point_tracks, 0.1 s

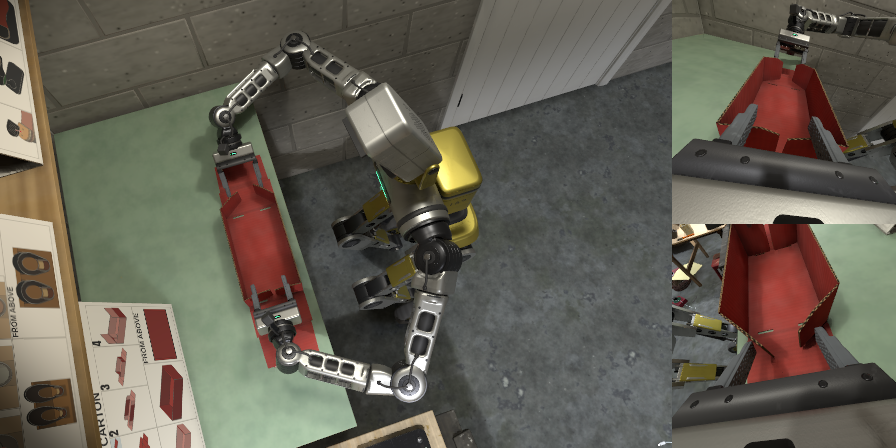R -262 -103 1543, 24 92 31, -95 29 -10, 83. L -175 161 1412, -29 -78 55, 95 -28 11, 72. Base. Camera 1464, -1 -35 -94
0: (230.8, 146.8, 1.505)
1: (261.0, 182.1, 1.548)
2: (226.0, 192.2, 1.538)
10: (279.0, 324.8, 1.346)
11: (285.0, 279.1, 1.417)
12: (251.2, 289.5, 1.407)
base: (0.000, 0.000, 0.000)

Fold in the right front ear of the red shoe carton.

0: (231.9, 154.6, 1.498)
1: (259.6, 190.6, 1.540)
2: (229.6, 199.3, 1.531)
10: (279.5, 325.3, 1.354)
11: (285.9, 280.1, 1.426)
12: (252.0, 290.5, 1.417)
